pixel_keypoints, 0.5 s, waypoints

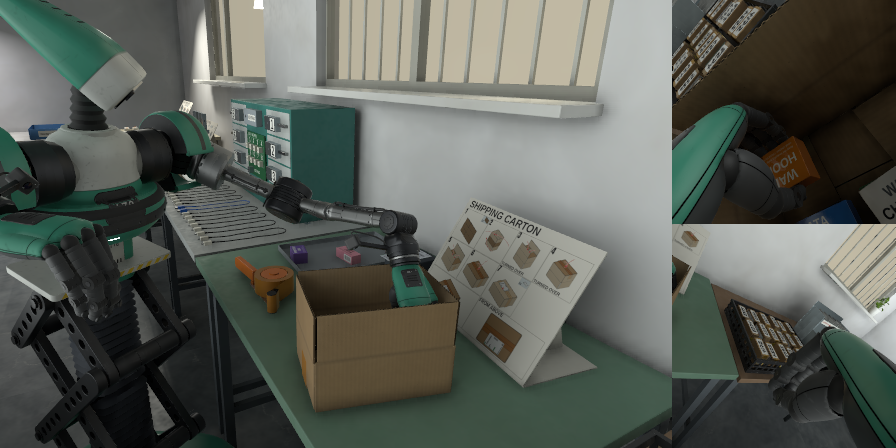R -264 89 518, 41 88 24, 90 -36 -23, 0, tips 13 43 123, 22 50 125, 3 50 126, -13 51 122, -27 53 109. L 130 219 880, -3 94 35, -24 -34 91, 43, tips 16 -18 124, 21 -76 125, 4 -76 125, -13 -76 122, -27 -77 110. Base. Camera 574, 1 -95 -31

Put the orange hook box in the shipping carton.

R212475500t501501499i500498499m500498499r501500499l500500500 L569632525560698516568721532t500483497i500509498m500505499r501504499l500500500
